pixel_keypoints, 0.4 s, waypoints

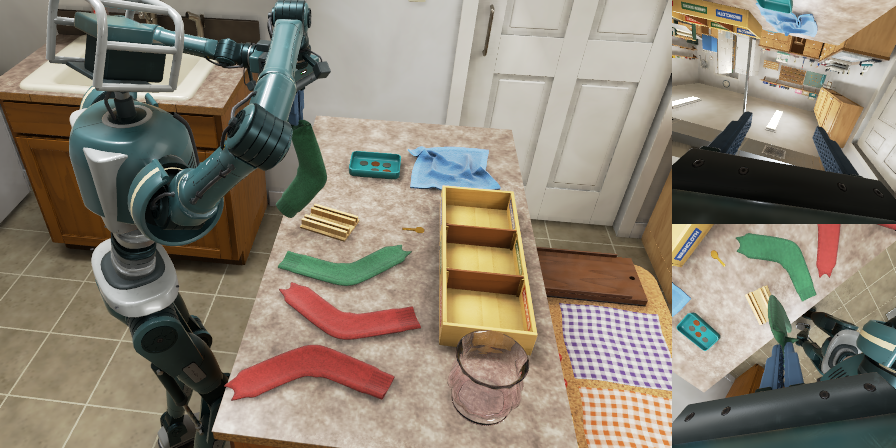R -83 -221 1221, -1 78 62, -56 51 -65, 4. L -104 -443 1606, 96 18 -20, 27 -61 75, 85. Base. Camera 900, 1 -78 -62

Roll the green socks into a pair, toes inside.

R435270472446352472432357475 L420250499466247500455269500 B500500500
